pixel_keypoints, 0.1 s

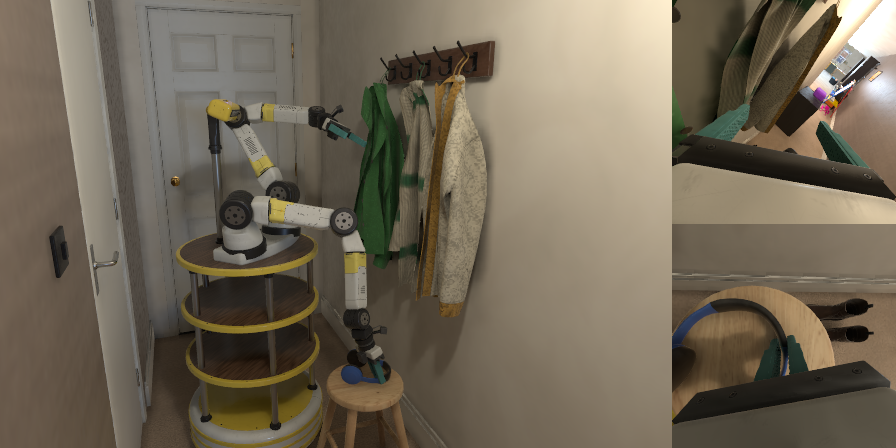R 164 577 1737, 34 91 24, 50 4 -87, 14. L 72 -336 1855, 59 49 -64, -66 -15 -73, 110. Camera 1476, -1 -97 -25

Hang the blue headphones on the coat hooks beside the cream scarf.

R532680497541720493544722499 L499356500506366500527379500
